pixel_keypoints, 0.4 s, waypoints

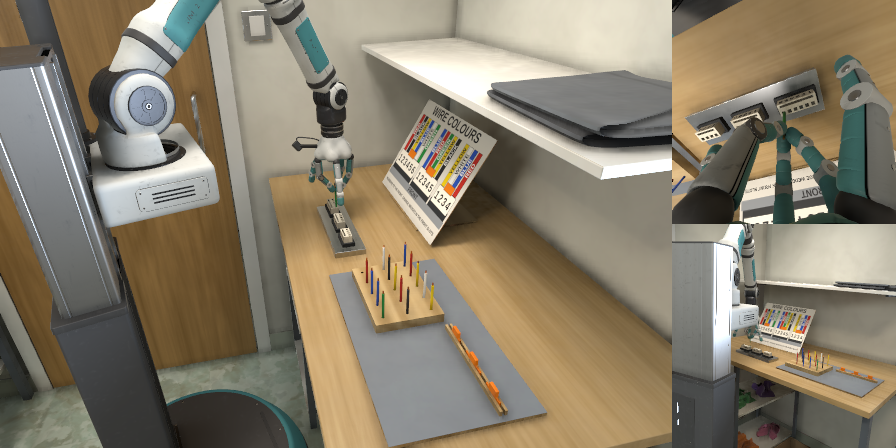R -3 -102 1288, 4 88 48, 89 -25 39, 1, tips 0 -7 146, 89 -29 145, 5 7 147, -6 7 147, -89 -29 145. Base. Camera 630, -4 -88 -48

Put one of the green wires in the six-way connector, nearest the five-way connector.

R496384502496446503500444500t500505498i500500500m495493495r506490494l500500500 B500499500
